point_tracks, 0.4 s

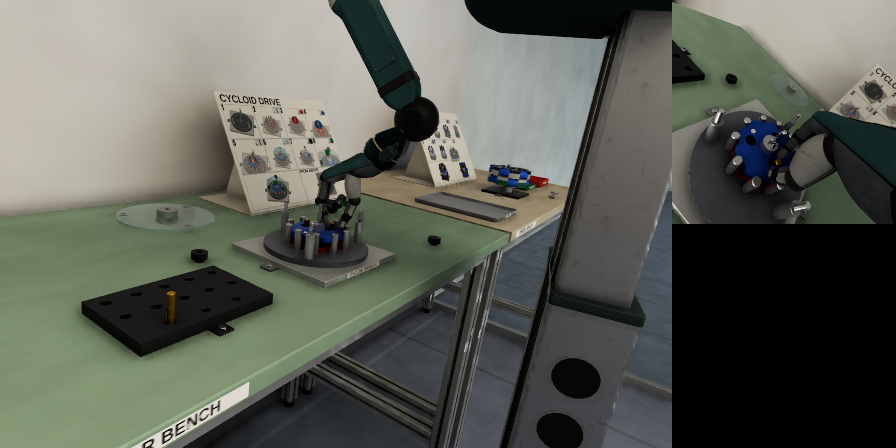R -5 -6 866, -17 96 20, -89 -24 40, 6, tips 15 32 124, 15 63 125, 6 43 74. Base. Camera 297, 12 -95 -27
0: (343.7, 156.2, 0.842)
1: (338.7, 221.6, 0.861)
2: (326.3, 218.2, 0.871)
3: (0.015, 0.032, 0.124)
4: (0.015, 0.063, 0.125)
5: (0.006, 0.043, 0.074)
base: (0.000, 0.000, 0.000)

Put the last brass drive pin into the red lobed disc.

0: (349.8, 134.4, 0.821)
1: (345.6, 202.0, 0.840)
2: (331.4, 198.7, 0.851)
3: (0.015, 0.030, 0.125)
4: (0.015, 0.064, 0.125)
5: (0.006, 0.043, 0.075)
